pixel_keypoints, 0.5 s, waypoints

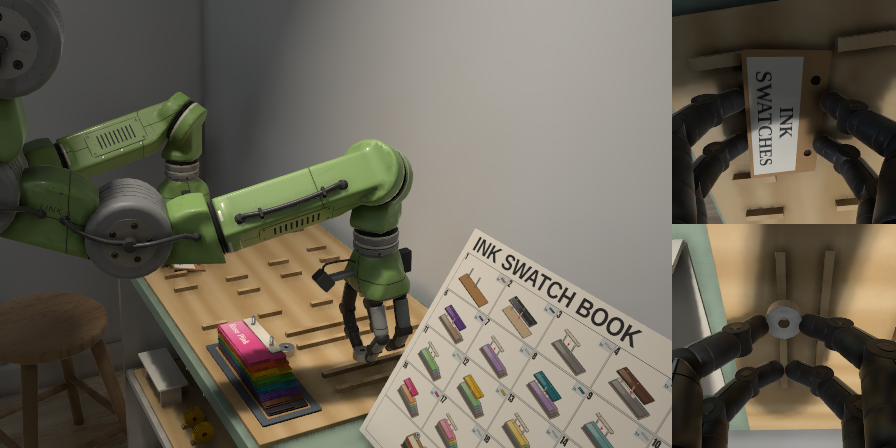R 55 167 1070, 2 91 42, -48 -36 80, 19, tips 18 -17 147, 18 18 147, -18 8 144, -18 -8 143. L -279 53 1420, -5 92 38, 94 -9 33, 50, tips 18 33 147, 18 -34 147, -18 -34 148, -18 31 147. Base. Camera 1368, 5 -92 -38

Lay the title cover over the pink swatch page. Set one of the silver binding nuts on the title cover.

R539563500543684506534671494t500507498i500490497m500501500r500500500 L348453500355543495342545506t500480494i500529490m500530490r500472490 B500500500
